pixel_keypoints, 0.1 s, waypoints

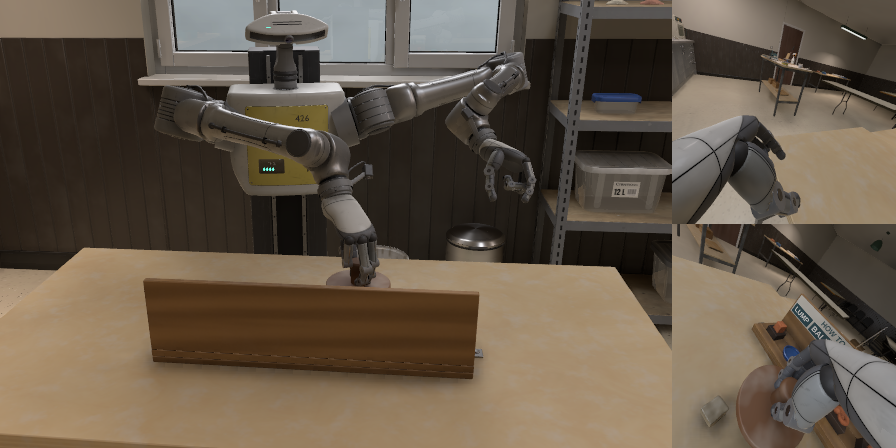R 42 93 1216, 2 93 36, 40 32 -86, 19, tips 16 32 134, 26 67 135, 7 69 135, -11 47 60. L 377 -62 1431, -16 90 -42, -97 -8 21, 32, tips 13 -17 134, 16 -85 135, 7 -47 80, -11 -43 71. Base. Camera 601, -1 -93 -36

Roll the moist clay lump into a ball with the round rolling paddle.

R524482498522570492528579502t502533486i497484494m499483492r500499500 L673385500657454501684457500t500501500m500500500r500500499 B500500500
